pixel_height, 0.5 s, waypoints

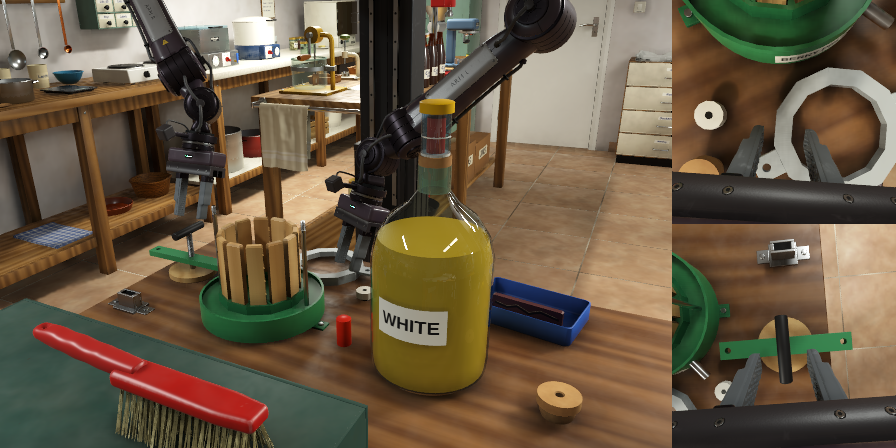R -297 381 1091, -15 94 -30, -88 1 47, 46. L 12 471 1034, -29 94 -18, -53 0 85, 41. Base. Camera 511, -1 36 93, 100 3 0

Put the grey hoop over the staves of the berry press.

R190210130 L343272016 B500500500
